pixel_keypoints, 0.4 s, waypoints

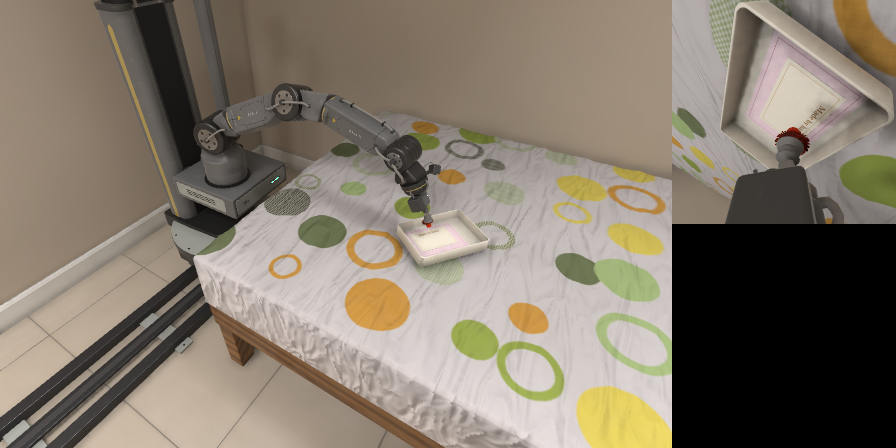R 247 -7 957, 43 82 37, -76 11 65, 0. Base. Camera 674, 0 -76 -65

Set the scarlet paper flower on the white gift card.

R580442503598501505590501504 B500500500
